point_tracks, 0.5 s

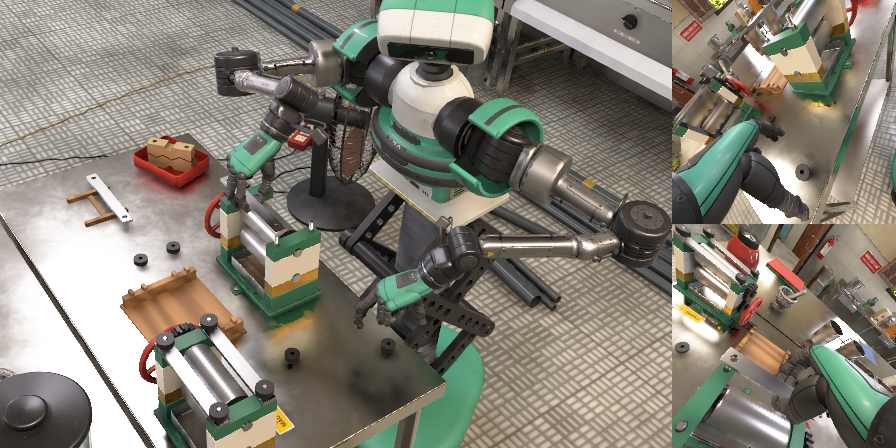R -161 -43 1590, -7 78 62, -80 32 -50, 18, tips 15 29 124, 24 62 125, 6 62 125, -10 42 56, -22 42 51. L 103 181 1566, -7 78 63, 100 3 8, 96, tips 15 12 123, 24 -106 124, 6 -106 125, -10 -40 66, -21 -38 62. Base. Camera 1183, 7 -78 -62
0: (251.6, 148.1, 1.515)
1: (259.3, 197.6, 1.599)
2: (242.3, 203.7, 1.580)
3: (0.015, 0.029, 0.124)
4: (0.024, 0.062, 0.125)
5: (0.006, 0.062, 0.125)
6: (-0.010, 0.042, 0.056)
7: (-0.022, 0.042, 0.051)
10: (397.4, 272.0, 1.491)
11: (420.3, 319.7, 1.571)
12: (359.3, 318.5, 1.562)
13: (0.015, 0.012, 0.123)
14: (0.024, -0.106, 0.124)
15: (0.006, -0.106, 0.125)
16: (-0.010, -0.040, 0.066)
17: (-0.021, -0.038, 0.062)
base: (0.000, 0.000, 0.000)

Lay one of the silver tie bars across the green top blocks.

0: (251.9, 153.6, 1.524)
1: (256.2, 203.7, 1.604)
2: (245.9, 207.5, 1.592)
3: (0.018, 0.056, 0.114)
4: (0.022, 0.048, 0.120)
5: (0.005, 0.050, 0.119)
6: (-0.010, 0.043, 0.056)
7: (-0.021, 0.042, 0.051)
10: (397.6, 271.9, 1.491)
11: (420.4, 319.6, 1.571)
12: (359.4, 318.4, 1.562)
13: (0.015, 0.013, 0.123)
14: (0.023, -0.107, 0.124)
15: (0.006, -0.106, 0.126)
17: (-0.021, -0.039, 0.060)
